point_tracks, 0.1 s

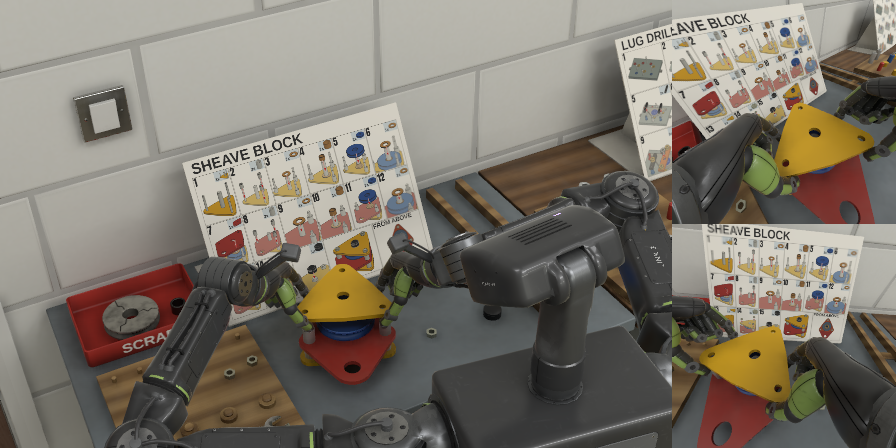R 76 134 1621, -46 76 46, -14 -57 81, 39, tips 15 7 124, 13 79 125, 6 43 71, -10 41 63, -21 40 57. L -48 143 1618, 56 65 51, 5 59 -81, 37, tips 13 -12 124, 14 -84 125, 6 -45 63, -10 -43 56, -22 -42 51. Base. Camera 1178, -5 -80 -60
0: (416.9, 249.5, 1.566)
1: (384.0, 315.1, 1.597)
2: (377.5, 292.3, 1.645)
3: (0.015, 0.007, 0.124)
4: (0.013, 0.079, 0.125)
5: (0.006, 0.043, 0.071)
6: (-0.010, 0.041, 0.063)
7: (-0.021, 0.040, 0.057)
10: (263.1, 263.1, 1.557)
11: (306.7, 320.5, 1.595)
12: (305.7, 297.8, 1.641)
13: (0.013, -0.012, 0.124)
14: (0.014, -0.084, 0.125)
15: (0.006, -0.045, 0.063)
16: (-0.010, -0.043, 0.056)
17: (-0.022, -0.042, 0.051)
base: (0.000, 0.000, 0.000)

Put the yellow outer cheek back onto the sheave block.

0: (416.7, 248.7, 1.566)
1: (382.5, 311.0, 1.603)
2: (377.2, 294.0, 1.638)
3: (0.015, 0.013, 0.124)
4: (0.015, 0.071, 0.125)
5: (0.006, 0.043, 0.069)
6: (-0.010, 0.041, 0.061)
7: (-0.021, 0.040, 0.055)
10: (264.9, 263.3, 1.553)
11: (308.3, 317.1, 1.599)
12: (307.1, 300.1, 1.633)
13: (0.015, -0.018, 0.124)
14: (0.015, -0.078, 0.126)
16: (-0.011, -0.044, 0.056)
17: (-0.021, -0.041, 0.051)
